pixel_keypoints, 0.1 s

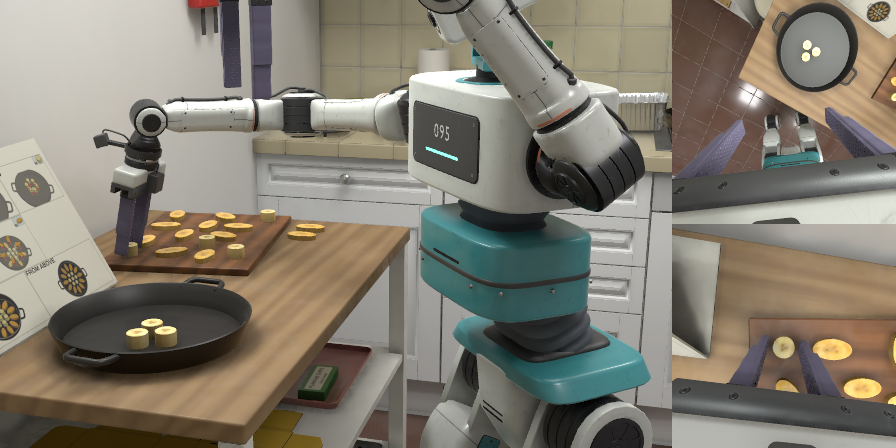R -406 40 1855, -21 92 32, 29 -25 92, 48. L -122 -190 1288, 1 97 26, -37 -24 90, 128. Base. Camera 556, -1 -97 -26

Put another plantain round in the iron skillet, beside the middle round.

R302445500285537500302523500 L407156500 B500500500
